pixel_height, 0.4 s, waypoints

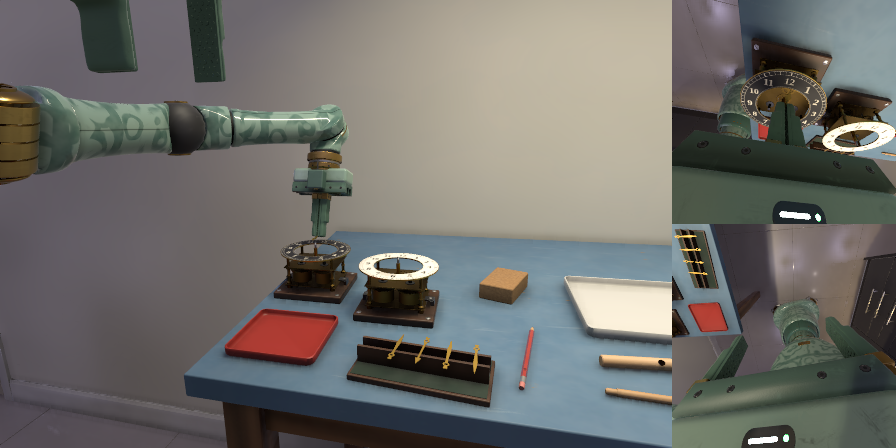R -96 -30 288, 0 100 0, -12 0 -99, 110. L -42 241 885, -11 94 -33, 95 0 -32, 1. Camera 352, -1 25 97, 100 4 0

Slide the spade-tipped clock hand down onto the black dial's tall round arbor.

R169056382 L319231108500500500501
